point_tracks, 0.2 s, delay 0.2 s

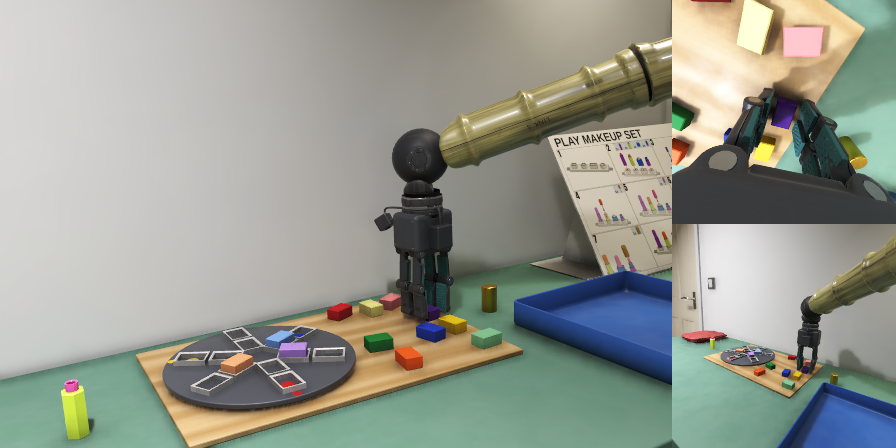R 143 124 1042, 6 98 19, 80 -16 57, 36. Camera 371, -5 -98 -20
0: (421.9, 226.9, 1.019)
1: (411.4, 304.5, 1.026)
2: (436.9, 296.5, 1.058)

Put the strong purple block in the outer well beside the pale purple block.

0: (422.2, 226.5, 1.018)
1: (416.4, 302.8, 1.031)
2: (432.8, 297.7, 1.052)
